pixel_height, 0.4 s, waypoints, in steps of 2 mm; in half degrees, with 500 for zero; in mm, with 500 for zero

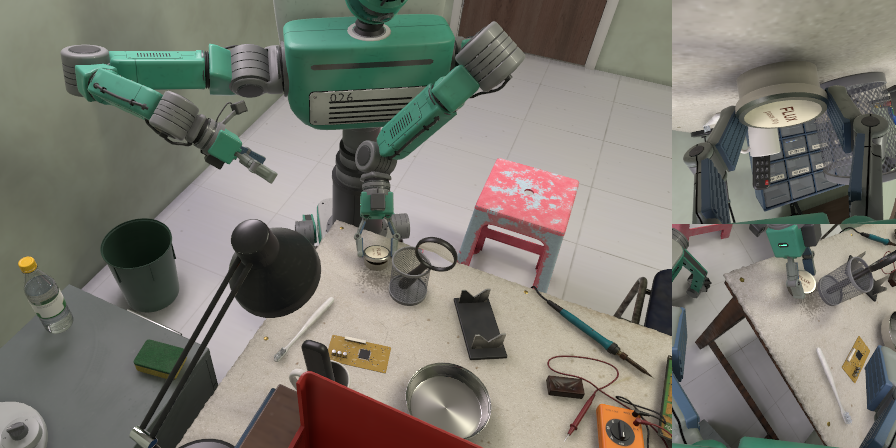R -131 760 933, 80 60 -1, 28 -39 -88, 116. L 102 939 867, 0 59 -81, 100 0 0, 60. Camera 1710, 1 70 71, 100 -1 0

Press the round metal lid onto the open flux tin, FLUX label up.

R268169475500500500500 L376253385511500500490
